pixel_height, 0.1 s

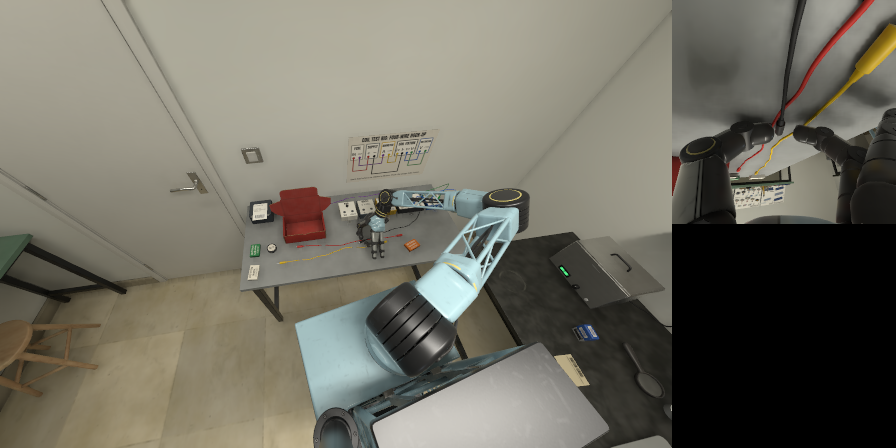R 144 1015 638, -40 85 -34, 50 -11 -86, 22, tips 0 -24 158, 30 125 157, 0 22 161, -30 124 157. Camera 1027, 0 80 60, 100 0 0

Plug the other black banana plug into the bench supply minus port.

R362241007500500500501t500500500i500500500m500501500r500500500
